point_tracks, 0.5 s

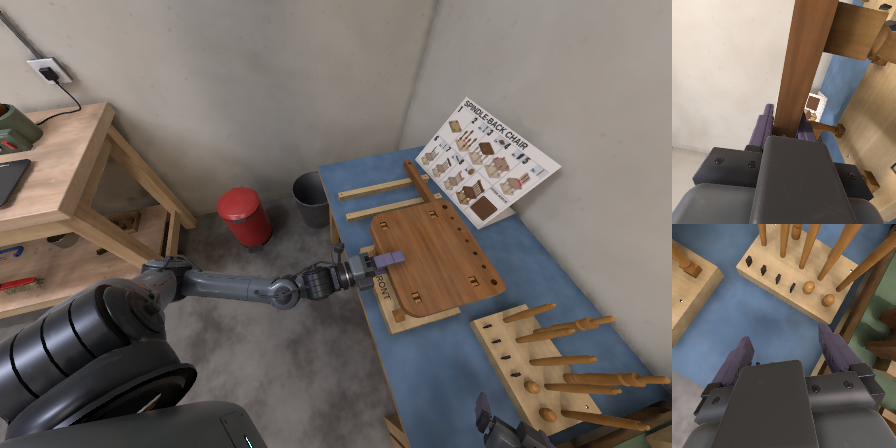R 351 396 472, 45 11 89, 81 38 -45, 94. L 156 91 590, 96 -26 7, 8 53 85, 30. Base. Head 46 57. Camera 758, 0 -54 -84
0: (525.1, 468.1, 0.366)
1: (478.3, 398.8, 0.498)
2: (543.2, 441.8, 0.446)
10: (351.1, 272.2, 0.581)
11: (395.3, 262.9, 0.611)
12: (398.1, 255.1, 0.568)
base: (0.000, 0.000, 0.000)
head: (0.804, 0.995)

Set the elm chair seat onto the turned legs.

0: (525.4, 467.5, 0.366)
1: (478.6, 398.4, 0.498)
2: (543.4, 441.3, 0.446)
10: (351.1, 272.5, 0.583)
11: (394.9, 264.1, 0.619)
12: (398.4, 254.2, 0.564)
head: (0.806, 0.995)
